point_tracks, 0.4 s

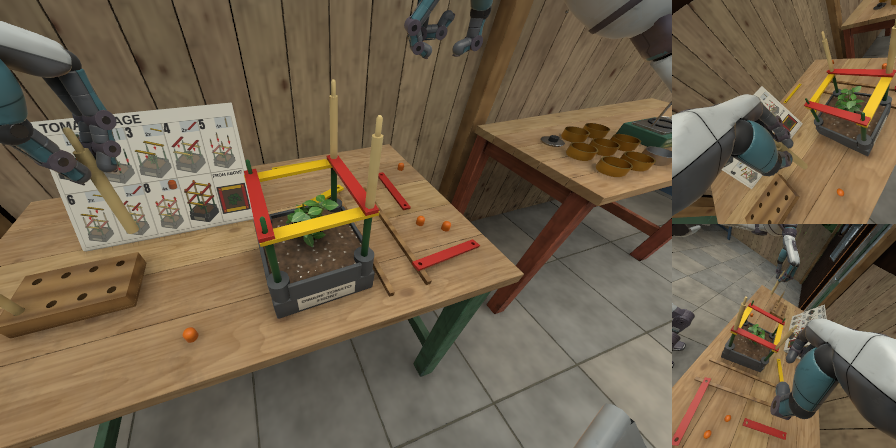R 181 -291 458, 0 73 68, -98 15 -16, 24, tips 24 28 133, 25 89 135, 9 55 92. L -289 -71 301, 1 73 68, -16 67 -72, 4, tips 22 -46 153, 34 -71 155, 8 -69 154. Base. Head -32 43. Camera 494, 0 -73 -68
0: (461.6, -41.5, 0.376)
1: (450.3, 55.5, 0.461)
2: (427.4, 56.6, 0.455)
3: (0.024, 0.028, 0.133)
4: (0.025, 0.089, 0.135)
5: (0.009, 0.055, 0.092)
10: (-12.6, 33.1, 0.219)
11: (73.9, 166.6, 0.292)
12: (91.4, 156.3, 0.309)
13: (0.022, -0.046, 0.153)
14: (0.034, -0.071, 0.155)
15: (0.008, -0.069, 0.154)
base: (0.000, 0.000, 0.000)
head: (-0.563, 0.754)

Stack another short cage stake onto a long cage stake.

0: (461.7, -41.7, 0.376)
1: (450.3, 55.3, 0.462)
2: (427.5, 56.4, 0.455)
3: (0.024, 0.027, 0.133)
10: (75.3, -22.0, 0.197)
11: (148.3, 136.1, 0.273)
12: (160.6, 127.8, 0.287)
13: (0.022, -0.054, 0.150)
14: (0.033, -0.066, 0.154)
15: (0.008, -0.065, 0.153)
head: (-0.561, 0.753)
